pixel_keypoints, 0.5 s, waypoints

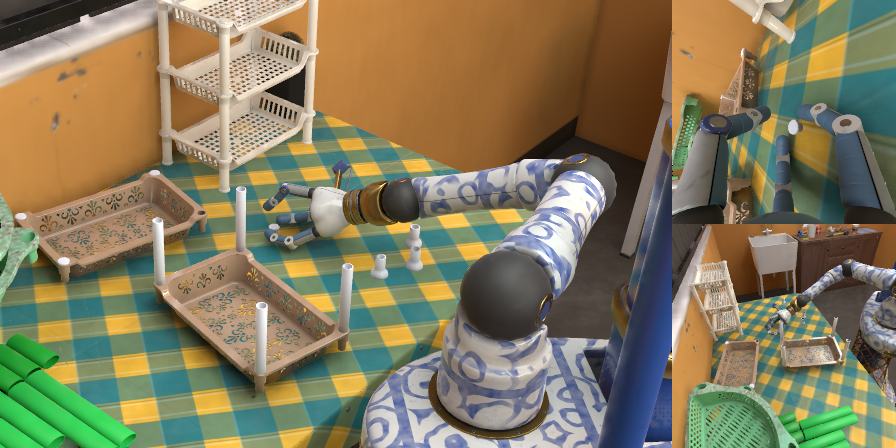R -106 -9 1980, -87 12 47, 33 86 39, 39, tips 0 -26 147, 23 13 148, -26 13 148. Camera 1119, 6 -83 -55

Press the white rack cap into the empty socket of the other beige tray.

R481428486429465499448500488t500500500i499500499m503499499
